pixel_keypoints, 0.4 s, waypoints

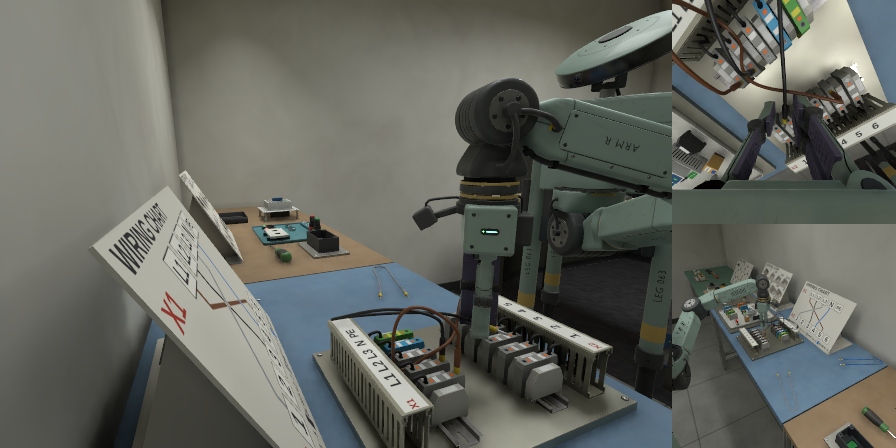R 181 118 431, 2 98 20, 31 -19 93, 22. Base. Camera 307, -2 -98 -19

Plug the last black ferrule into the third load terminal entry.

R648499500642643524641632477
